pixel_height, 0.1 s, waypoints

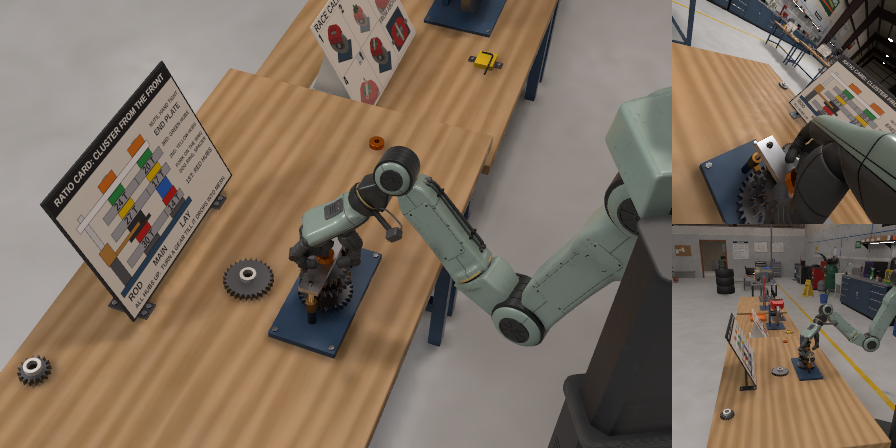R -18 1331 1083, -1 100 0, -100 -1 -6, 20, tips 23 29 129, 23 83 131, 8 52 90, -13 48 79. Base. Camera 1464, 0 75 67, 100 0 0

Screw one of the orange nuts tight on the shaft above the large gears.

R326249133499501500501t500500499i500500499m499500500r500500500 B500500501
